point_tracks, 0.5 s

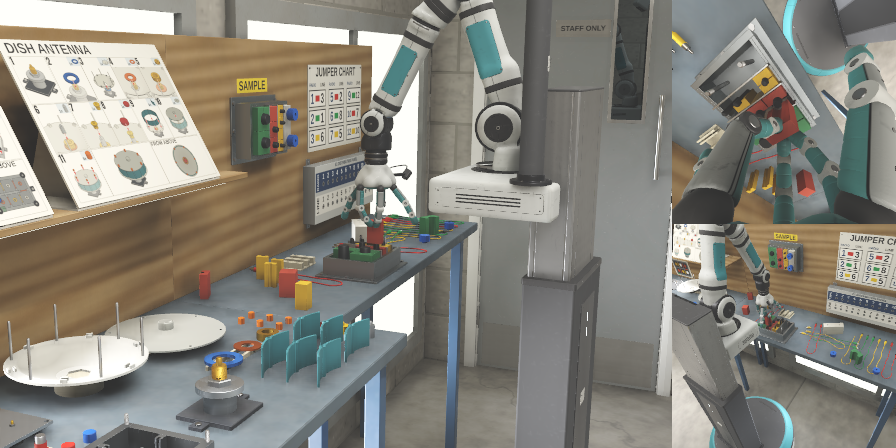R 100 -7 2135, -1 98 17, -40 16 -90, 10, tips 0 -14 146, 97 -31 141, 7 10 147, -8 11 146, -97 -32 141. Base. Camera 540, 0 -98 -19
0: (374.7, 174.0, 2.114)
1: (375.9, 219.4, 2.149)
2: (371.7, 221.2, 2.122)
3: (0.000, -0.014, 0.146)
4: (0.097, -0.031, 0.141)
5: (0.007, 0.010, 0.147)
6: (-0.008, 0.011, 0.146)
7: (-0.097, -0.032, 0.141)
base: (0.000, 0.000, 0.000)

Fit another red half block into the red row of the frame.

0: (374.6, 183.0, 2.120)
1: (375.2, 228.6, 2.149)
2: (372.5, 229.8, 2.131)
3: (0.000, -0.010, 0.144)
5: (0.005, 0.007, 0.145)
6: (-0.008, 0.009, 0.145)
